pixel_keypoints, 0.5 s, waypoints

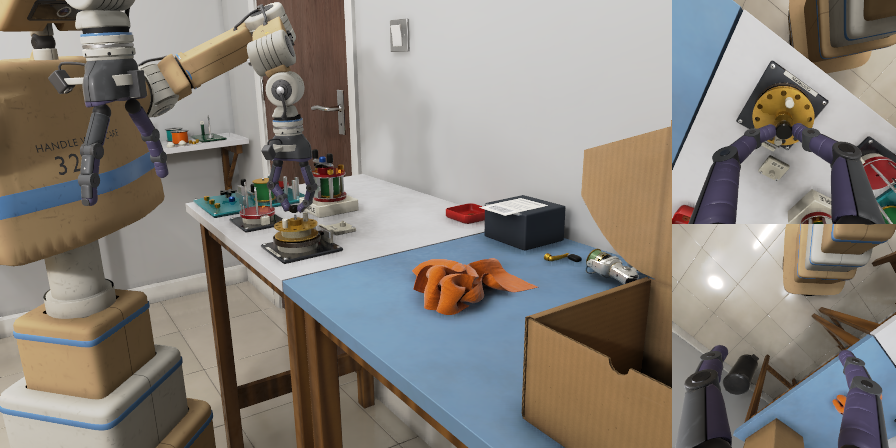R -263 -57 767, 5 96 29, 30 -29 91, 126, tips 0 -74 146, 0 74 147. L -87 -39 1245, 5 96 29, -90 -8 43, 16, tips 0 17 145, 0 -16 146. Base. Camera 1236, -5 -96 -29

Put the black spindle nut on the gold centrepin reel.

R279288500 L454385501454471498463472503t500486495i500521491
